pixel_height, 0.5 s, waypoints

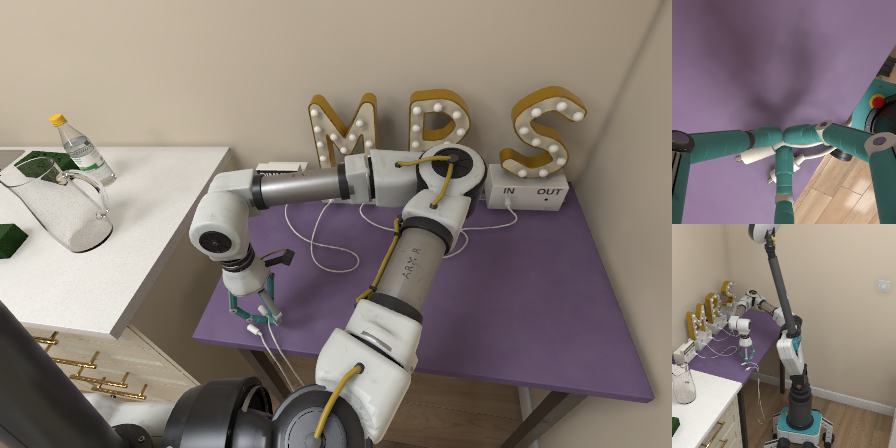R -229 663 373, 0 100 0, -23 0 -97, 4, tips 0 -8 198, 6 3 197, -9 5 198. Base. Camera 696, -9 72 69, 99 13 0

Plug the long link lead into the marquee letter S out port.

R266312051500500500496t500501500i499500500m503498499 B500500500
